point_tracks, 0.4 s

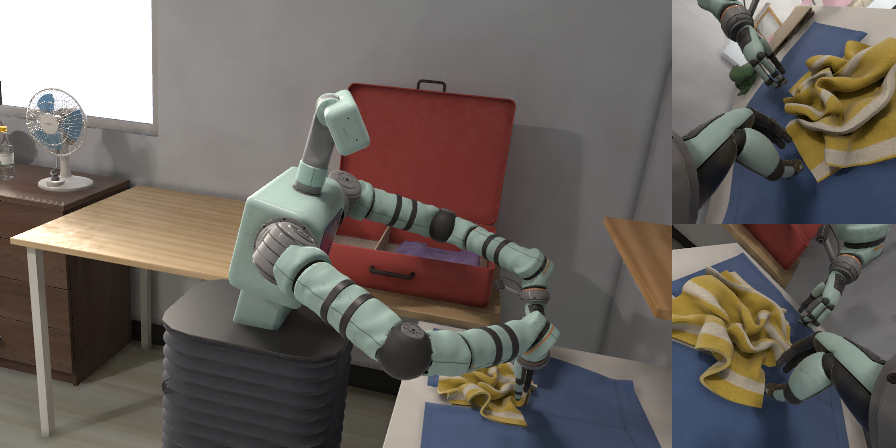R 384 347 1287, -8 95 31, 45 -24 86, 26, tips 13 20 104, 18 58 105, 3 59 105. L 450 300 1446, -8 95 31, -1 -31 95, 27, tips 12 -19 104, 17 -58 106, 3 -59 105. Base. Camera 748, 8 -95 -31
0: (529.5, 338.2, 1.250)
1: (517.0, 394.8, 1.267)
2: (521.2, 384.2, 1.307)
3: (0.013, 0.020, 0.104)
4: (0.018, 0.058, 0.105)
5: (0.003, 0.059, 0.105)
10: (536.4, 304.7, 1.409)
11: (524.1, 346.1, 1.468)
12: (530.3, 356.3, 1.424)
13: (0.012, -0.019, 0.104)
14: (0.017, -0.058, 0.106)
15: (0.003, -0.059, 0.105)
base: (0.000, 0.000, 0.000)

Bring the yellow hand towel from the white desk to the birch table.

0: (528.3, 348.5, 1.255)
1: (515.8, 404.8, 1.272)
2: (520.0, 393.8, 1.313)
3: (0.013, 0.019, 0.104)
10: (534.4, 313.7, 1.416)
11: (522.2, 354.5, 1.476)
12: (528.3, 364.9, 1.432)
13: (0.013, -0.019, 0.105)
15: (0.003, -0.060, 0.105)
base: (0.000, 0.000, -0.001)
